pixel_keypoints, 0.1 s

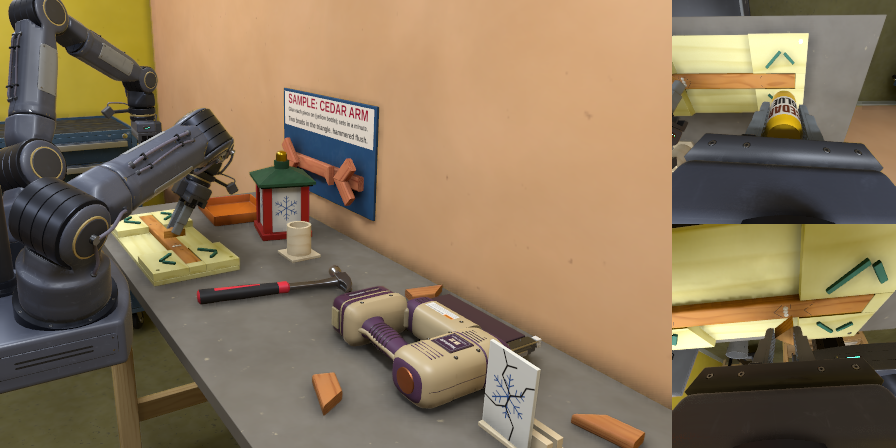R -388 8 1499, -44 90 1, 52 27 -81, 26. L -511 -161 1671, -2 95 31, -43 -28 86, 40. Base. Camera 1411, 1 -95 -31

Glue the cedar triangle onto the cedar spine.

R362441502338505500343511504 L307343500309406498313412502 B500500500
